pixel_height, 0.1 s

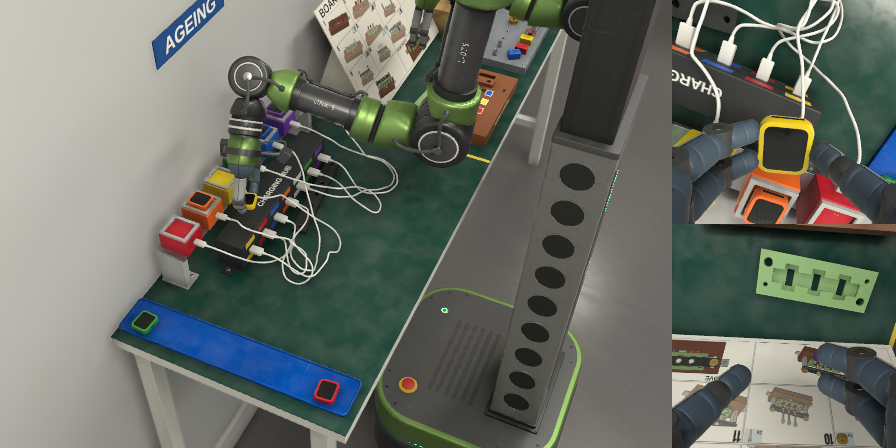R 196 1134 1698, -7 100 2, -29 0 -96, 46, tips 0 -32 146, 12 31 147, -12 31 147. L -173 1128 1156, -7 100 1, -13 1 -99, 33, tips 0 26 145, 12 -24 147, -12 -24 147. Base. Camera 1292, 0 72 69, 100 0 0

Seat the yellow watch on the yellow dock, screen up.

R421034158500500500499t500500500i500500500m500499500 L230170175501524500485t500493498i500505499m500505499 B500500500
